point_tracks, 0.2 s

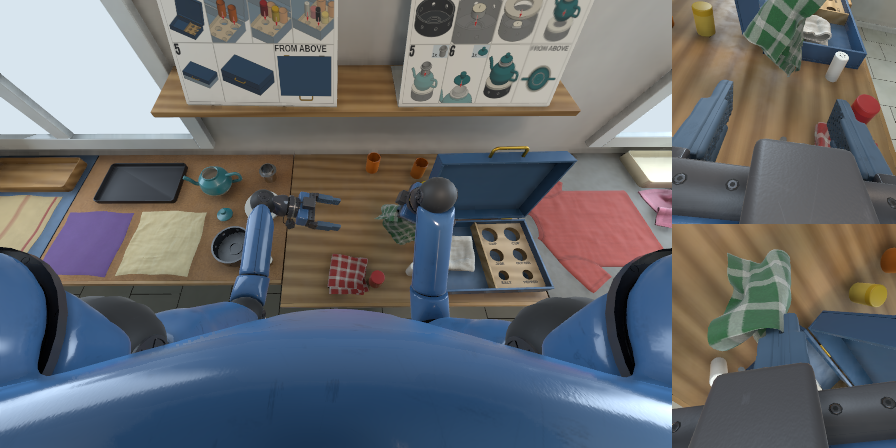R 201 -48 725, -3 5 100, 42 -90 6, 2. L 0 -32 771, 95 14 27, 0 89 -45, 83. Base. Head 0 63. Camera 858, 0 -45 -89
0: (417.3, 201.3, 0.605)
1: (400.8, 210.2, 0.724)
2: (403.8, 203.6, 0.725)
10: (297.6, 207.0, 0.738)
11: (335.0, 227.7, 0.747)
12: (335.1, 199.3, 0.794)
base: (0.000, 0.000, 0.000)
head: (0.002, 1.099)

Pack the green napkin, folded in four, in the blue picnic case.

0: (417.8, 201.7, 0.609)
1: (400.3, 210.5, 0.728)
2: (403.7, 204.9, 0.730)
10: (298.7, 207.1, 0.740)
11: (335.9, 227.4, 0.750)
12: (336.0, 199.7, 0.796)
